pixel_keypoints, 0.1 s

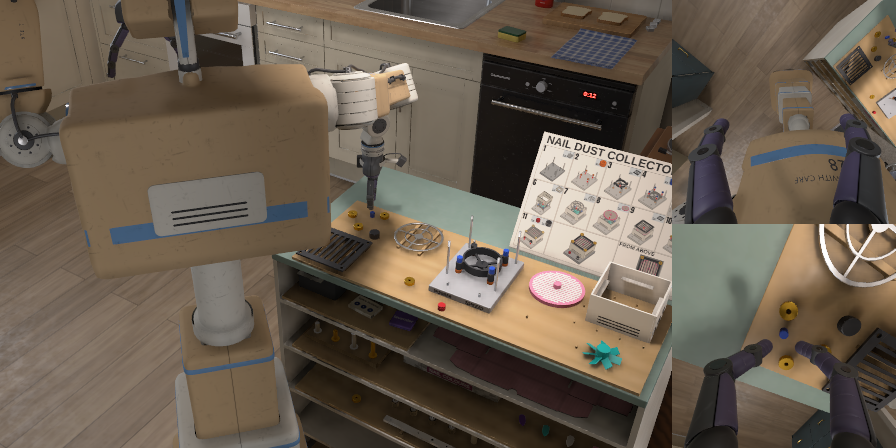R 96 -62 2019, 1 83 56, -14 55 -82, 26, tips 0 -22 146, 0 21 146. L -376 -315 1521, 2 83 56, 97 -14 18, 126, tips 0 75 146, 0 -74 147. Base. Camera 1148, -2 -83 -56

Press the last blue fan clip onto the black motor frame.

R535405500536459498534470502t500499500i500500500 L304177500 B500500500
